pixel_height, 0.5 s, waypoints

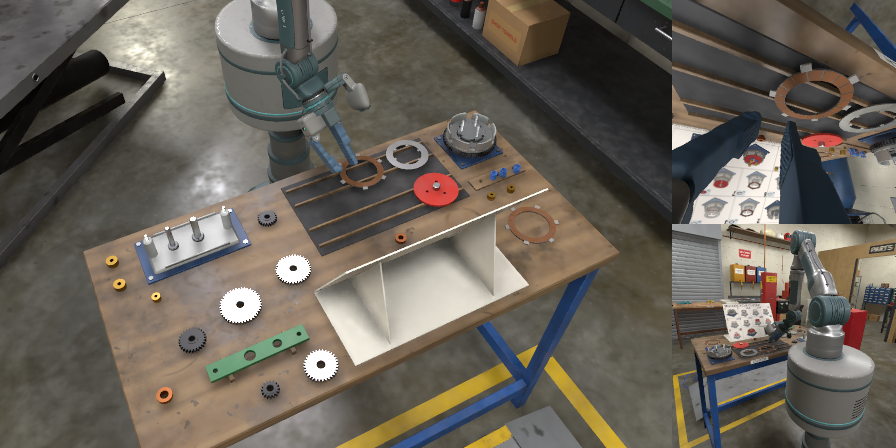R 21 1013 1042, 49 75 -46, 78 -14 61, 29. Base. Camera 1084, -1 77 64, 100 1 0

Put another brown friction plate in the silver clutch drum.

R349175020
